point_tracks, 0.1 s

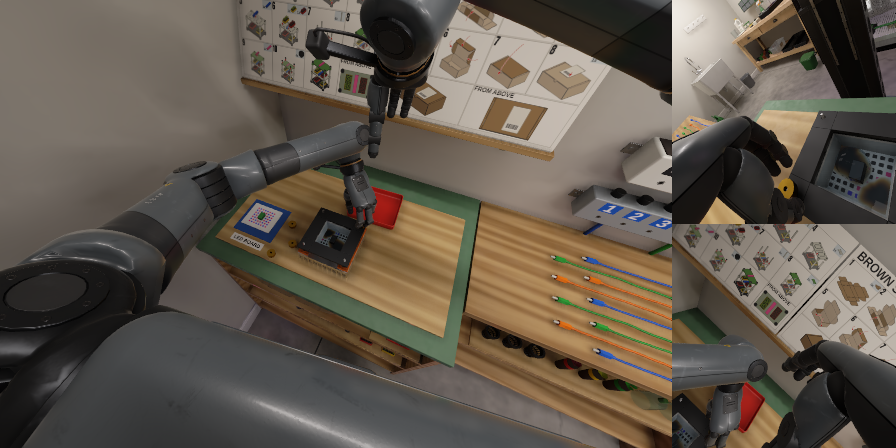R 77 -168 426, 0 56 83, 28 -80 54, 96, tips 17 -13 122, 29 106 123, 6 107 125, -18 107 121. L 58 -22 717, 0 57 82, -50 -71 49, 36, tips 17 -21 123, 26 -73 124, 6 -73 124, -13 -40 67. Base. Head 16 56. Camera 712, 0 -56 -83
0: (392.5, 47.7, 0.326)
1: (372.8, 148.0, 0.395)
2: (384.6, 108.9, 0.457)
3: (0.017, -0.013, 0.122)
4: (0.029, 0.106, 0.123)
5: (0.006, 0.107, 0.125)
6: (-0.018, 0.107, 0.121)
10: (357.7, 187.4, 0.618)
11: (349.6, 209.0, 0.730)
12: (359.8, 222.2, 0.703)
13: (0.017, -0.021, 0.123)
14: (0.026, -0.073, 0.124)
15: (0.006, -0.073, 0.124)
16: (-0.013, -0.040, 0.067)
base: (0.000, 0.000, 0.000)
head: (0.279, 0.977)

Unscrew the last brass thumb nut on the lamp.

0: (392.6, 47.7, 0.326)
1: (372.8, 148.0, 0.394)
2: (384.6, 109.0, 0.457)
10: (363.4, 190.5, 0.623)
11: (355.8, 210.7, 0.737)
12: (363.2, 225.0, 0.708)
